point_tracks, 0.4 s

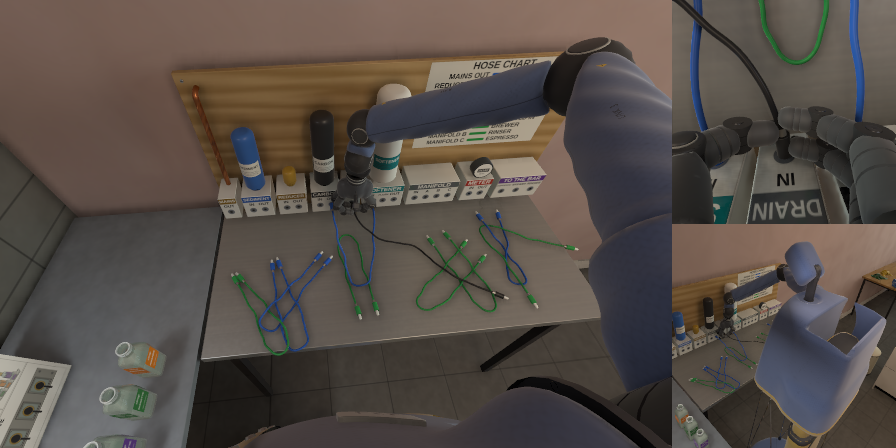R 56 -49 1058, -2 49 87, -100 -6 1, 2, tips 0 -16 158, 15 3 160, -15 15 160. Base. Head -9 51. Camera 884, 0 -62 -78
0: (353.6, 188.9, 0.953)
1: (354.3, 209.2, 1.058)
2: (347.9, 208.8, 1.058)
3: (0.000, -0.016, 0.158)
4: (0.015, 0.003, 0.160)
5: (-0.015, 0.015, 0.160)
base: (0.000, 0.000, 0.000)
head: (-0.157, 0.891)

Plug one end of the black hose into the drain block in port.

0: (353.1, 187.2, 0.955)
1: (353.5, 207.8, 1.059)
2: (347.8, 207.4, 1.060)
3: (0.000, 0.007, 0.144)
4: (0.015, -0.014, 0.148)
5: (-0.015, -0.006, 0.149)
head: (-0.156, 0.891)
